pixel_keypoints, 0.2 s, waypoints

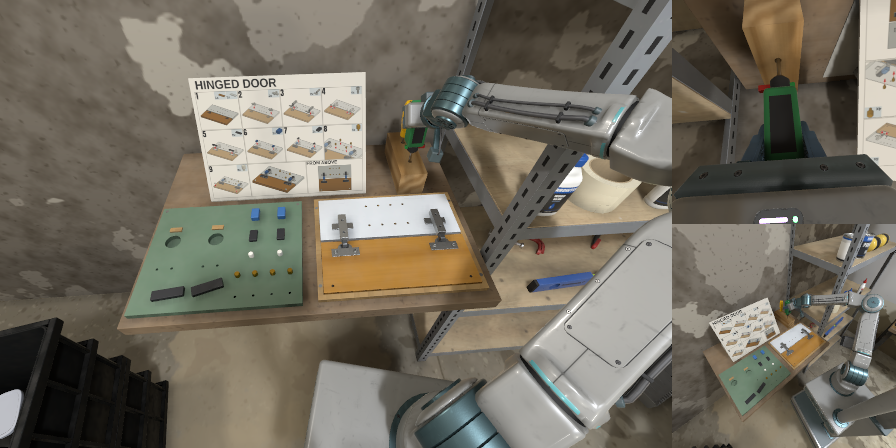R 198 -251 755, -6 -18 98, -100 6 -5, 42. Base. Camera 587, 0 -64 -77

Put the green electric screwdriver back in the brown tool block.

R596339510588351508568351509
